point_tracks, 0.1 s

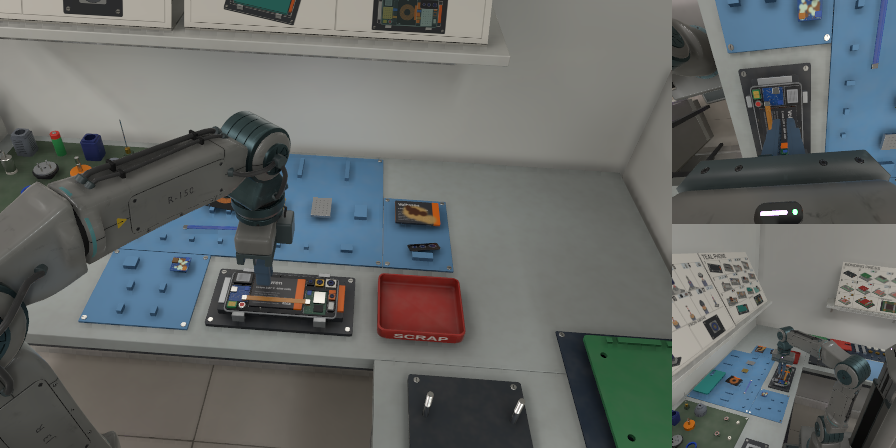R -105 72 830, -3 74 67, 7 -67 74, 8. Base. Camera 666, 3 -74 -67
0: (258.3, 210.4, 0.749)
1: (261.9, 279.1, 0.820)
2: (264.9, 265.1, 0.840)
base: (0.000, 0.000, 0.000)

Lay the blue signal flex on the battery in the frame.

0: (242.0, 189.2, 0.770)
1: (246.8, 258.7, 0.839)
2: (250.2, 244.1, 0.862)
